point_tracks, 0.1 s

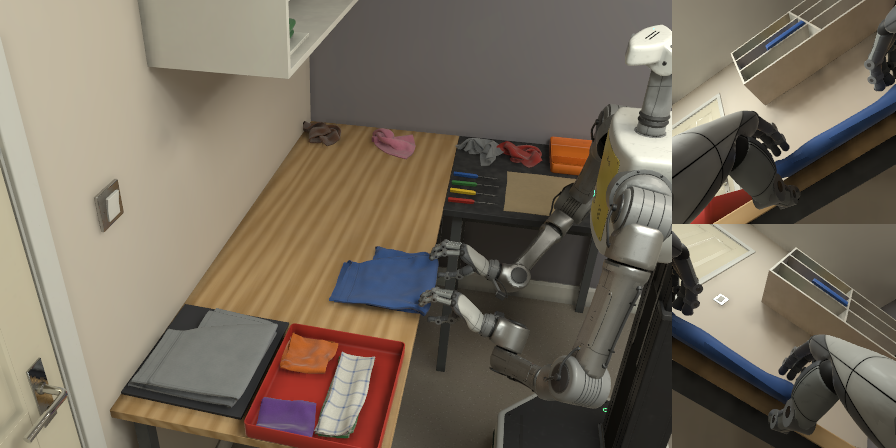R 305 125 2040, -91 24 33, -36 -84 -41, 53, tips 13 17 134, 25 85 135, 7 86 135, -11 86 131. L 254 231 1869, -88 16 45, 36 84 41, 53, tips 13 -17 134, 25 -85 135, 6 -86 135, -11 -87 131. Base. Camera 1195, 0 -85 -53
0: (476.1, 256.1, 2.000)
1: (440.4, 274.7, 2.055)
2: (433.0, 255.0, 2.025)
3: (0.013, 0.017, 0.134)
4: (0.025, 0.085, 0.135)
5: (0.007, 0.086, 0.135)
6: (-0.011, 0.086, 0.131)
10: (470.0, 302.4, 1.816)
11: (431.7, 317.7, 1.884)
12: (423.6, 296.8, 1.854)
13: (0.013, -0.017, 0.134)
14: (0.025, -0.085, 0.135)
15: (0.006, -0.086, 0.135)
16: (-0.011, -0.087, 0.131)
base: (0.000, 0.000, 0.000)

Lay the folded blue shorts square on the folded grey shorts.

0: (475.9, 256.1, 2.001)
1: (439.8, 273.8, 2.053)
2: (433.2, 255.9, 2.027)
3: (0.014, 0.019, 0.134)
4: (0.025, 0.080, 0.135)
5: (0.007, 0.082, 0.135)
6: (-0.011, 0.081, 0.131)
10: (469.8, 302.5, 1.816)
11: (431.0, 316.6, 1.883)
12: (423.8, 298.1, 1.856)
13: (0.014, -0.020, 0.134)
14: (0.025, -0.080, 0.135)
15: (0.006, -0.081, 0.135)
16: (-0.011, -0.082, 0.131)
